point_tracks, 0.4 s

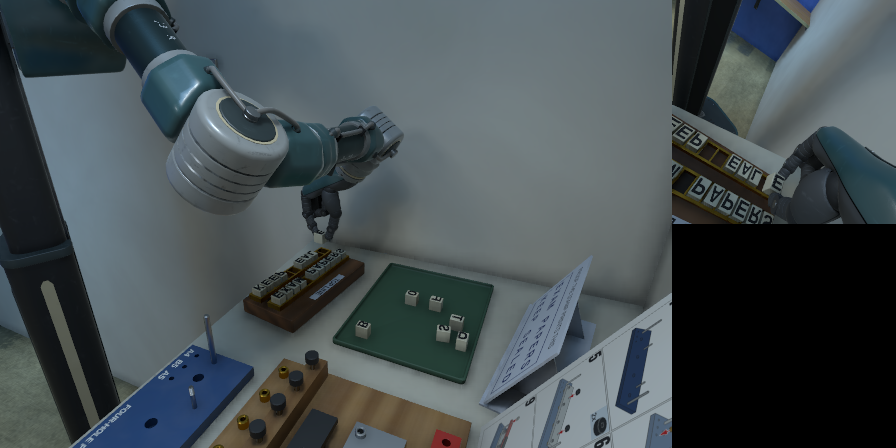R -26 15 820, 2 91 41, -80 -23 55, 6, tips 15 32 124, 15 62 125, 7 45 63, -10 42 56, -22 42 51. Base. Camera 439, -2 -91 -41
0: (319.2, 170.3, 0.770)
1: (326.8, 232.4, 0.812)
2: (315.9, 229.0, 0.827)
3: (0.015, 0.032, 0.124)
4: (0.015, 0.062, 0.125)
5: (0.007, 0.045, 0.063)
6: (-0.010, 0.042, 0.056)
7: (-0.022, 0.042, 0.051)
base: (0.000, 0.000, 0.000)

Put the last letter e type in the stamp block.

0: (315.3, 177.2, 0.786)
1: (321.7, 237.3, 0.830)
2: (313.4, 234.8, 0.841)
3: (0.016, 0.044, 0.121)
4: (0.017, 0.050, 0.121)
6: (-0.010, 0.043, 0.056)
7: (-0.021, 0.042, 0.051)
base: (0.000, 0.000, -0.001)
